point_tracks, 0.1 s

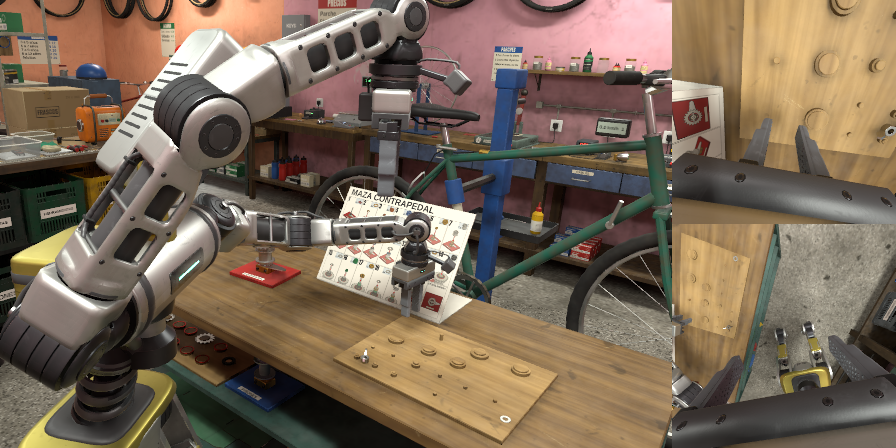R 73 -65 750, -3 95 31, -15 30 -94, 110. L 182 206 1307, -3 95 30, -70 20 -69, 32. Base. Camera 661, 3 -95 -31
0: (393.2, 87.5, 0.713)
1: (390.2, 166.8, 0.811)
2: (384.6, 187.1, 0.689)
10: (413.5, 261.8, 1.271)
11: (403.4, 311.1, 1.289)
12: (416.1, 304.7, 1.325)
base: (0.000, 0.000, 0.000)

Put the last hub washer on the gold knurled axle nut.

0: (393.0, 87.5, 0.713)
1: (390.1, 166.8, 0.811)
2: (384.5, 187.1, 0.689)
10: (413.4, 261.8, 1.271)
11: (403.3, 311.1, 1.289)
12: (416.1, 304.6, 1.325)
base: (0.000, 0.000, -0.123)
